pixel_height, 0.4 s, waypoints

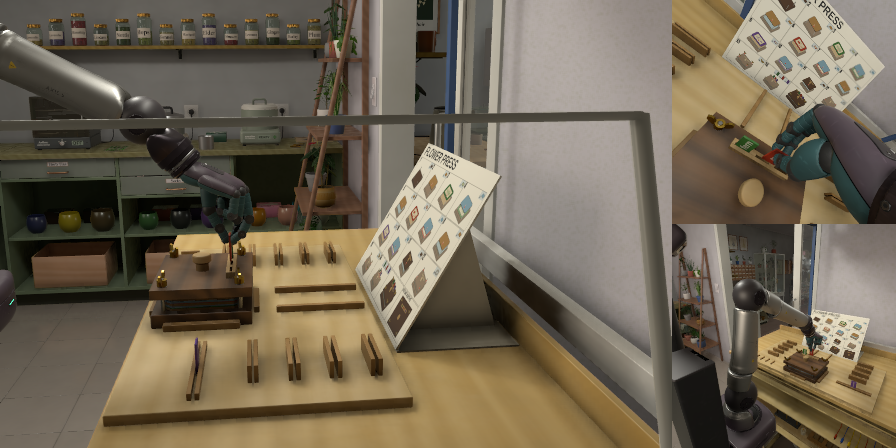R -181 287 1151, 8 100 2, 99 -8 13, 0, tips 14 40 124, 23 53 125, 6 53 125, -10 43 56, -22 41 51. Base. Camera 427, 0 23 97, 100 1 0

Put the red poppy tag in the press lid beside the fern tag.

R230235137501500499500t501515495i498493497m500493496r500500500l500500500
